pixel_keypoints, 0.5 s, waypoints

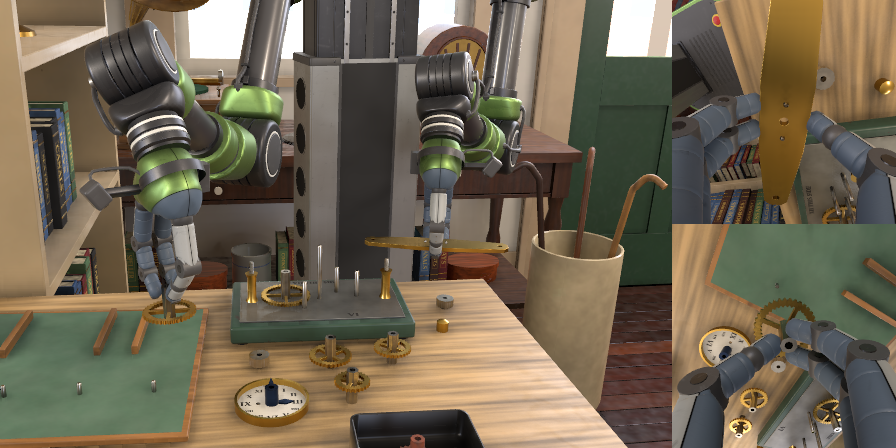R -180 66 766, -6 93 36, -64 -31 71, 2, tips 0 -10 145, 12 10 146, -12 8 146. L 146 24 1041, -1 94 35, -14 34 -93, 32, tips 0 25 145, 12 -24 146, -12 -24 146. Base. Camera 441, 2 -95 -32

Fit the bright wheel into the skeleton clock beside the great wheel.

R475382688475520681466513674t500503499i500496498m500498499 L603404500598529507598515494t500481493i500516495m500515496 B500500500
